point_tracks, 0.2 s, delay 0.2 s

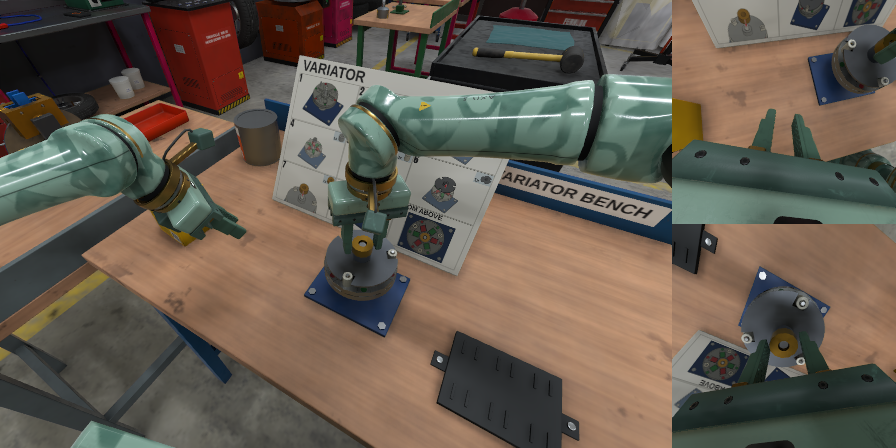R 45 32 496, -2 70 71, -98 13 -15, 42. L -176 3 503, 40 38 83, 60 58 -55, 24. Base. Camera 519, 0 -70 -72
0: (368.3, 185.9, 0.411)
1: (379.1, 239.6, 0.501)
2: (343.7, 244.8, 0.491)
10: (171.7, 191.6, 0.403)
11: (237.5, 232.2, 0.490)
12: (227.1, 217.2, 0.515)
base: (0.000, 0.000, 0.000)

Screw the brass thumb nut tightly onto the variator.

0: (369.0, 185.8, 0.411)
1: (376.1, 243.3, 0.495)
2: (347.8, 241.1, 0.497)
10: (171.7, 191.6, 0.403)
11: (237.6, 232.3, 0.490)
12: (227.1, 217.1, 0.515)
